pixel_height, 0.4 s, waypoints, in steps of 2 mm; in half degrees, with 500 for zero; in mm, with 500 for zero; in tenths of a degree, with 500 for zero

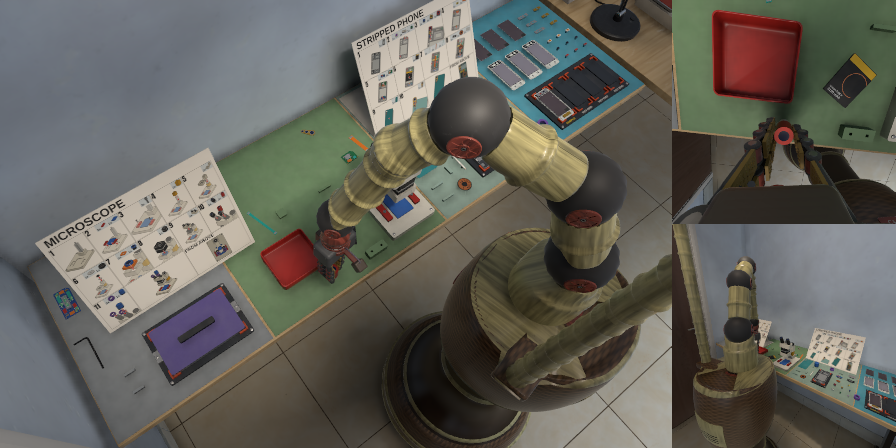R 28 1225 505, 0 100 1, 70 0 71, 26. Base. Camera 2092, 3 89 46, 100 -3 0

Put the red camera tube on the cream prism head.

R343231506500526499475 B500500500
